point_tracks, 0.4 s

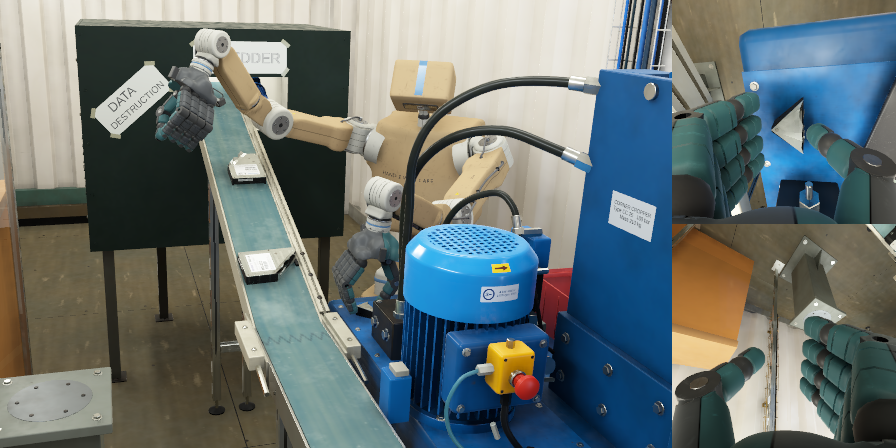R -426 -234 1895, -38 92 -14, 74 20 -64, 45, tips 0 -38 181, 43 33 184, 14 33 184, -14 33 184, -43 33 184. L 70 182 1792, -16 95 26, 96 9 26, 55, tips 0 42 180, 43 -38 184, 14 -38 184, -14 -38 184, -43 -38 184. Camera 742, 3 -96 -29
0: (189.4, 91.3, 1.912)
1: (163.2, 130.9, 1.916)
2: (178.2, 134.0, 1.874)
3: (0.000, -0.038, 0.181)
4: (0.043, 0.033, 0.184)
5: (0.014, 0.033, 0.184)
6: (-0.014, 0.033, 0.184)
7: (-0.043, 0.033, 0.184)
10: (372.3, 251.2, 1.761)
11: (378.0, 298.3, 1.802)
12: (349.0, 296.2, 1.783)
13: (0.000, 0.042, 0.180)
14: (0.043, -0.038, 0.184)
15: (0.014, -0.038, 0.184)
16: (-0.014, -0.038, 0.184)
17: (-0.043, -0.038, 0.184)

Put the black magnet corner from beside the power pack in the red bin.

0: (189.4, 91.3, 1.912)
1: (163.3, 130.9, 1.916)
2: (178.1, 134.0, 1.874)
3: (0.000, -0.037, 0.181)
5: (0.014, 0.034, 0.184)
6: (-0.014, 0.034, 0.184)
7: (-0.043, 0.034, 0.184)
10: (372.0, 255.4, 1.764)
11: (377.6, 302.3, 1.805)
12: (348.9, 300.3, 1.786)
